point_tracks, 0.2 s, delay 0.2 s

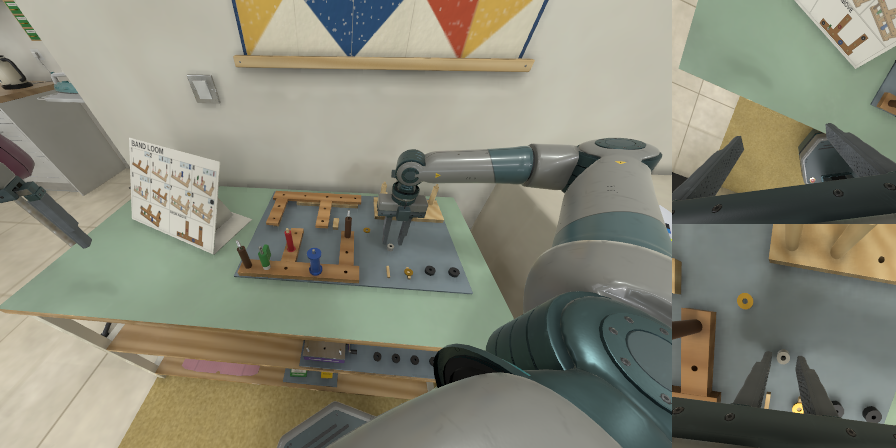R 182 52 722, 0 73 68, 100 5 -5, 38. L -569 55 426, 0 73 69, 88 -32 34, 128. Base. Head -28 43. Camera 585, 0 -73 -69
0: (398.9, 210.5, 0.640)
1: (382.4, 238.5, 0.724)
2: (400.5, 239.5, 0.721)
10: (-35.5, 202.1, 0.344)
11: (85.2, 238.6, 0.451)
12: (-19.2, 267.2, 0.401)
base: (0.000, 0.000, 0.000)
head: (-0.488, 0.756)

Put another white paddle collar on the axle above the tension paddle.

0: (398.4, 211.4, 0.642)
1: (382.0, 239.3, 0.725)
2: (400.1, 240.2, 0.723)
10: (-36.0, 202.2, 0.343)
11: (85.1, 238.6, 0.451)
12: (-19.5, 267.3, 0.400)
